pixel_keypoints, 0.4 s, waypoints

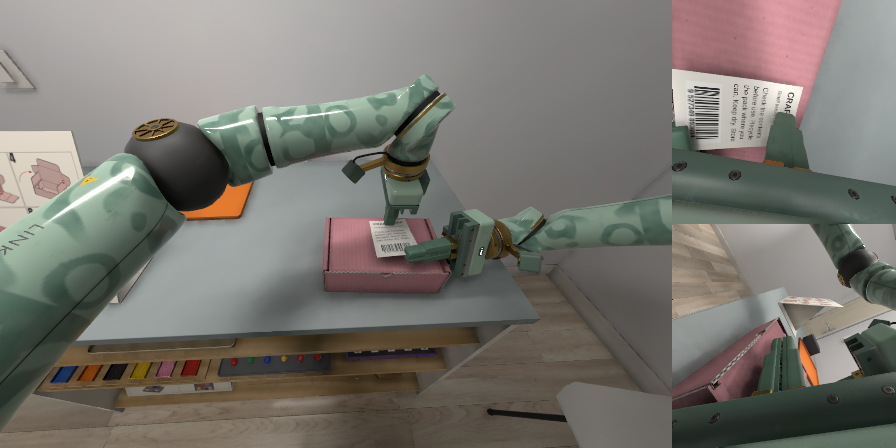R 132 51 388, -98 17 -7, -11 -85 -51, 0. L 109 -11 461, 1 64 77, 1 -77 64, 0. Base. Head 3 44. Camera 408, 0 -71 -70

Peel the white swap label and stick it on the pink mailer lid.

R641525500575548497576538503 L563430529551493523552504524 B500500500
